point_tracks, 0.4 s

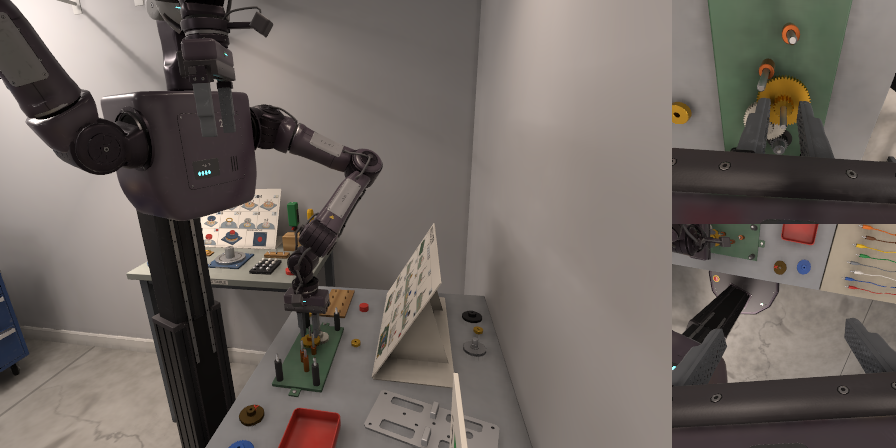R -188 -157 590, 5 95 30, 4 30 -95, 110. L -71 291 982, 5 95 30, -97 -2 24, 25. Base. Camera 622, -5 -95 -30
0: (207.4, 44.7, 0.554)
1: (228.7, 124.5, 0.652)
2: (206.9, 127.8, 0.528)
10: (305.2, 291.0, 0.945)
11: (300.7, 330.0, 0.987)
12: (316.6, 331.6, 0.977)
base: (0.000, 0.000, 0.000)

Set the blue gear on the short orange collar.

0: (207.5, 44.6, 0.554)
1: (228.8, 124.4, 0.652)
2: (207.1, 127.7, 0.528)
10: (302.1, 276.0, 0.891)
11: (296.0, 318.2, 0.932)
12: (315.7, 319.4, 0.922)
